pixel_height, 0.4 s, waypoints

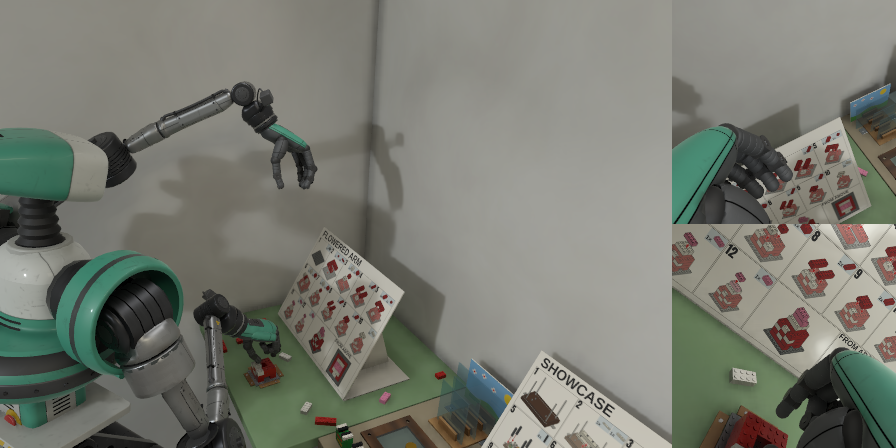R -150 819 1108, 12 99 9, 87 -15 47, 13, tips 14 27 123, 15 67 126, 6 43 74, -10 40 66, -22 39 60. L -83 376 1143, 5 94 -35, -91 -10 -40, 45, tips 15 -17 124, 21 -77 125, 4 -77 125, -13 -77 122, -28 -80 109. Base. Camera 878, 1 38 92, 100 -3 0

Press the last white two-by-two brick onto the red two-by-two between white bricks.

R264353064499500500499t501500501i500500500m500500500l500500500 L294183500500500500501t500500500i500500500m500500500l500500500 B500500500
